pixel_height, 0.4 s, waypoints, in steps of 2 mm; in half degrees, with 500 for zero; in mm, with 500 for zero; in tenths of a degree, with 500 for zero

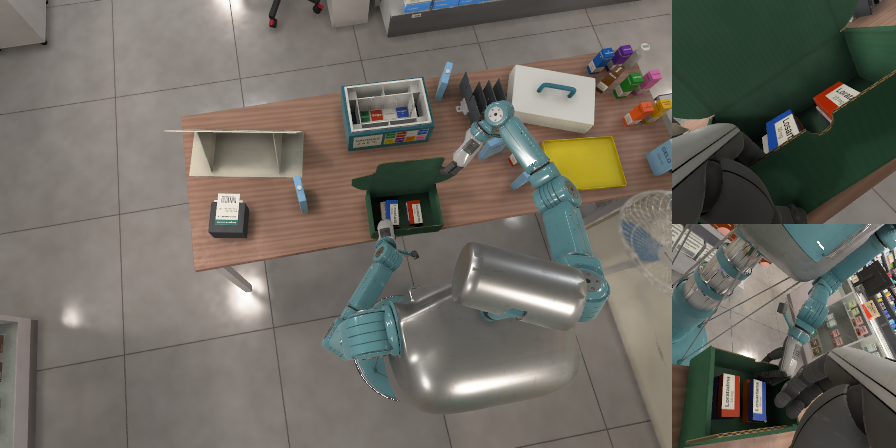R 373 1264 591, -20 97 14, -60 -1 -80, 48, tips 15 15 125, 21 78 126, 4 79 125. L 191 1480 420, 16 98 11, 18 8 -98, 0, tips 15 -37 124, 22 -49 125, 4 -50 124. Base. Camera 2278, 0 96 30, 100 0 0

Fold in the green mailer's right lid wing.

R447170483500507500499t500501500i500500500m500500500 L387235393499500501501t501488496i499506498m500503499 B500500500
